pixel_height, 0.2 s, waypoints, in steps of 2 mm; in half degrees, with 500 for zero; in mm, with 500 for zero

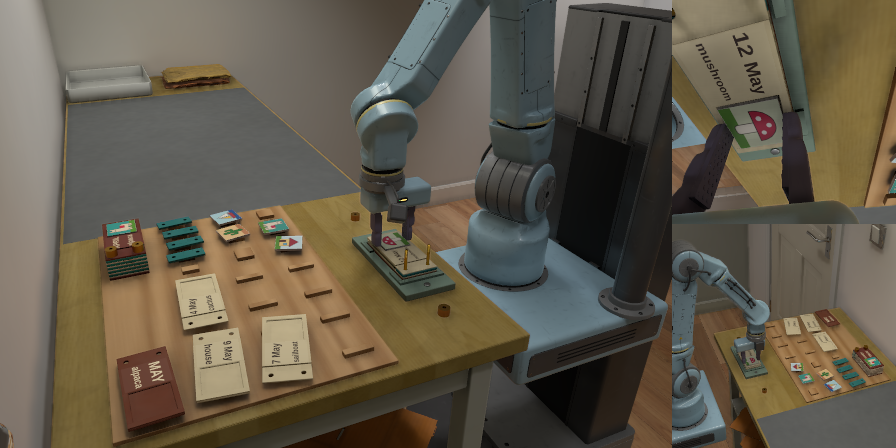R 67 429 797, 0 100 -1, -92 -1 -38, 43. Camera 1247, 0 45 89, 100 1 0

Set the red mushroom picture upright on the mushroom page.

R379237409500499500506
